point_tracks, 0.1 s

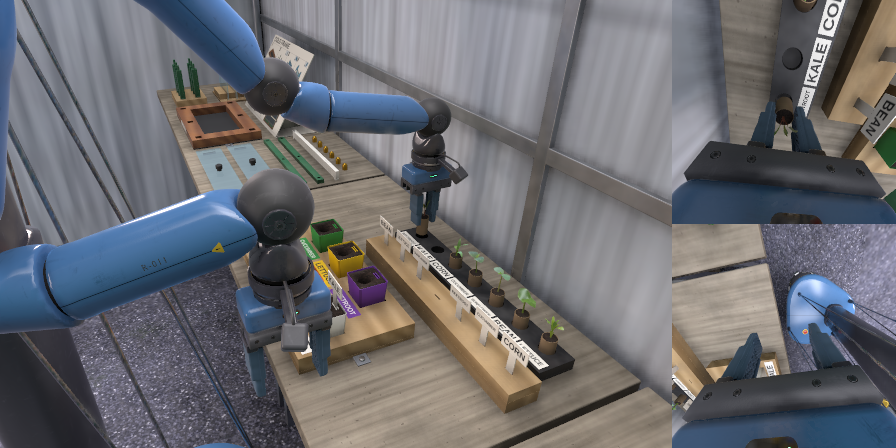R -56 177 602, 1 87 50, -92 21 -34, 67. L 190 -16 1092, 1 86 50, -92 21 -33, 26. Base. Camera 1457, -1 -86 -50
0: (281.9, 290.2, 0.542)
1: (322.0, 359.0, 0.616)
2: (253.6, 381.3, 0.587)
10: (426.5, 164.8, 1.032)
11: (413.1, 217.6, 1.085)
12: (431.1, 213.4, 1.100)
base: (0.000, 0.000, 0.000)

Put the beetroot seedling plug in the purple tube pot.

0: (282.1, 290.2, 0.542)
1: (322.1, 359.1, 0.616)
2: (253.8, 381.4, 0.587)
10: (426.6, 164.8, 1.031)
11: (413.6, 217.6, 1.085)
12: (430.9, 213.5, 1.099)
